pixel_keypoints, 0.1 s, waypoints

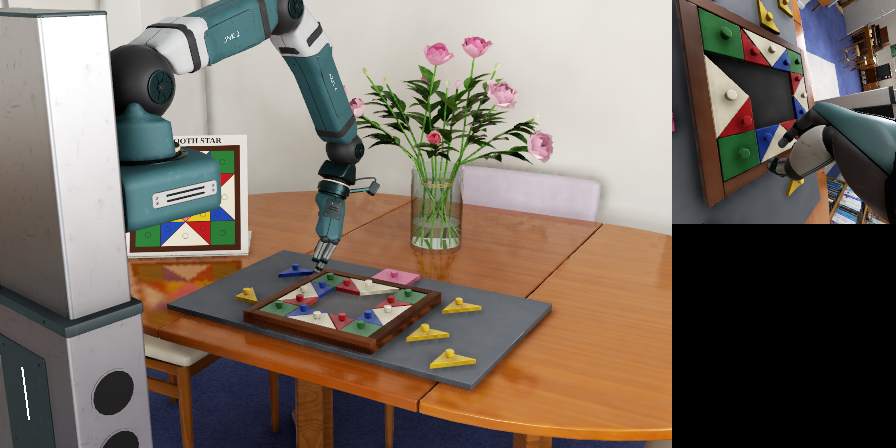R -35 78 1681, -31 81 49, -3 51 -86, 11, tips 15 28 124, 15 65 125, 6 44 74. Base. Camera 1338, -1 -96 -29

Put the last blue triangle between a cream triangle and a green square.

R502475529465526521479544533t500500500i500501501m500500500 B501500500
